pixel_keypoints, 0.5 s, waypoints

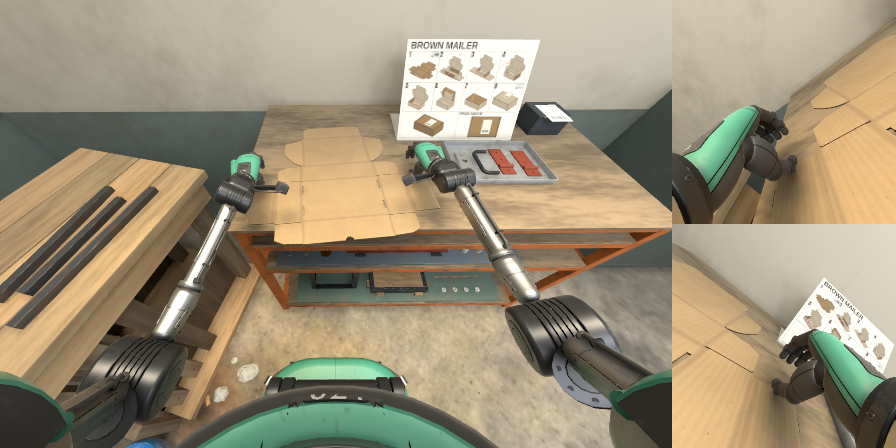R 242 -191 722, -6 6 100, -10 -99 6, 35, tips 15 27 123, 21 77 125, 4 77 125, -12 78 122, -28 79 109. L -231 -150 691, -7 6 100, 11 99 -6, 37, tips 16 -25 123, 21 -77 125, 4 -77 125, -12 -77 122, -28 -79 109. Base. Head 0 46. Camera 495, 0 -59 -81

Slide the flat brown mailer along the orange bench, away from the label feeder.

R596415438580453447578414451t500474501i500500500m500501500l500501500 L406425460422461465421423468t498521501i500500500m500500500r500499500l500500500
